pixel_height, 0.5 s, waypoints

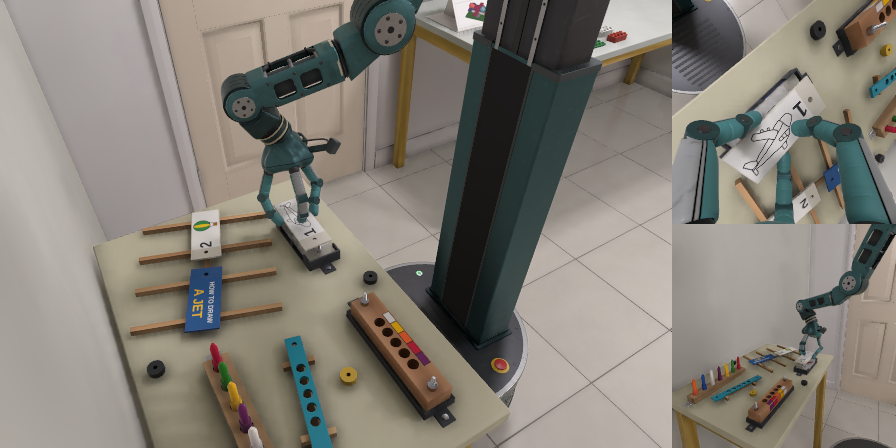R -77 615 724, 18 89 -43, -64 -22 -73, 48, tips 0 -38 152, 16 9 147, -34 20 152. Base. Camera 678, -1 66 75, 100 1 0

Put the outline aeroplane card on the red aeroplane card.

R300216061498500500485t500515496i500500500m521491493 B500500500
